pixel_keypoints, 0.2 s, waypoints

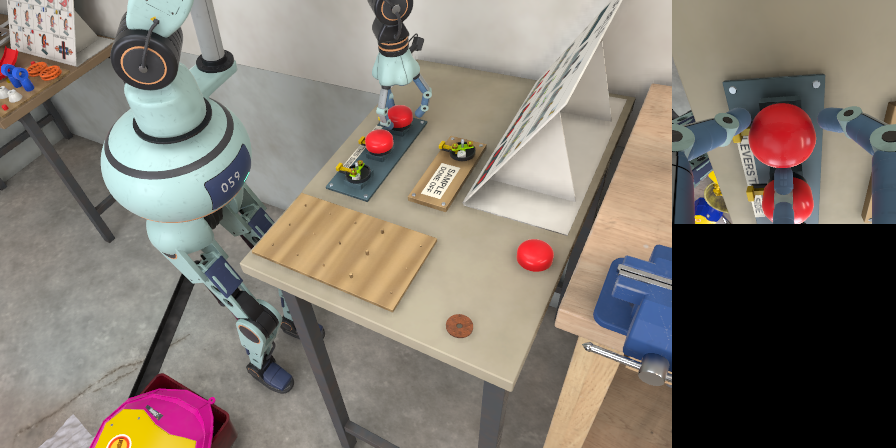R 137 -241 1168, 16 68 72, 40 62 -67, 64, tips 0 -40 147, 35 20 147, -35 20 147. Base. Camera 744, -16 -67 -72

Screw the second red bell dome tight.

R558259500545325496580341505t500500500i500500500m500500500
